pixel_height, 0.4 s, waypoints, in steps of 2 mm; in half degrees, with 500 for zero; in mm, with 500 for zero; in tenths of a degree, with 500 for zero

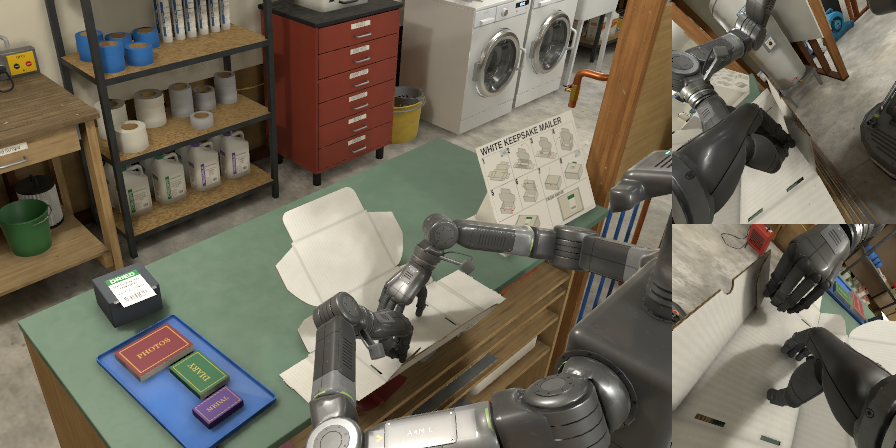R 176 988 1123, 3 100 7, -77 7 -63, 63, tips 15 8 124, 21 86 126, 4 86 125, -12 87 122, -28 88 109. L 149 973 992, 20 97 12, -84 24 -49, 0, tips 14 -47 117, 24 -46 124, 3 -47 123, -12 -50 122, -28 -53 109. Base. Camera 1869, 1 54 84, 100 -1 0

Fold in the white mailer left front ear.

R407322435503501497498t500500500i499496500m500500500l500501500 L384353451506485492500t496507502i503493502m499496502r500500500l500499500 B500500500
